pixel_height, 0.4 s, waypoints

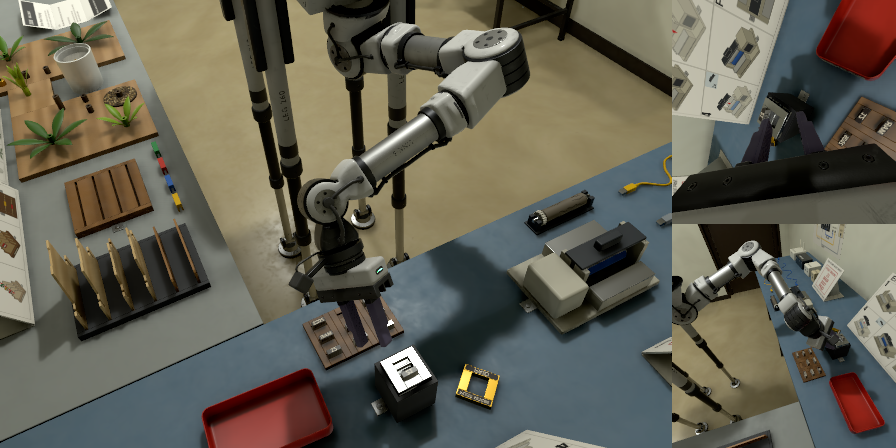R -1 743 427, 28 77 -58, -80 52 31, 35. Base. Camera 873, -6 75 66, 100 8 0

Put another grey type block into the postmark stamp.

R351326123542569470500 B500500500
